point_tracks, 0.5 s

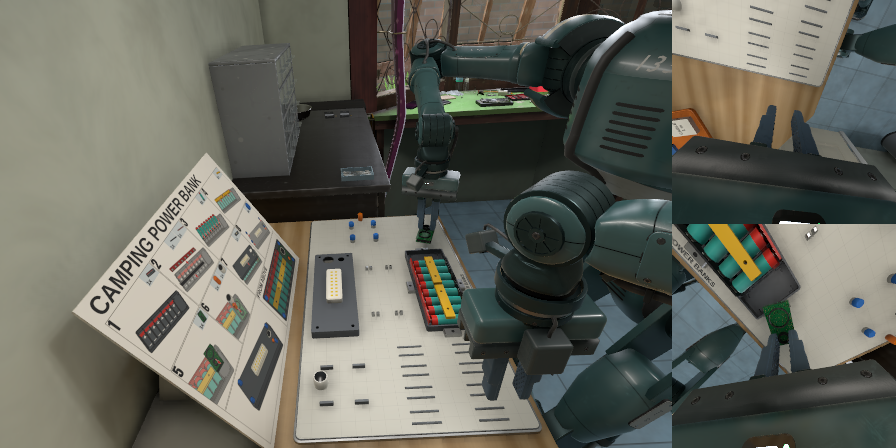R 203 -2 816, 6 86 51, -93 -14 34, 15. L 183 173 393, 5 85 52, 100 -5 -2, 23. Base. Camera 499, -5 -85 -52
0: (430.3, 172.0, 0.755)
1: (434.2, 223.3, 0.810)
2: (418.4, 221.2, 0.821)
10: (531.2, 301.1, 0.331)
11: (525.8, 383.3, 0.393)
12: (485.6, 384.8, 0.394)
base: (0.000, 0.000, 0.000)

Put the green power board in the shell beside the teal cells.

0: (437.4, 182.5, 0.713)
1: (434.4, 236.8, 0.766)
2: (430.3, 231.9, 0.783)
10: (531.3, 301.1, 0.331)
11: (525.8, 383.3, 0.393)
12: (485.6, 384.8, 0.394)
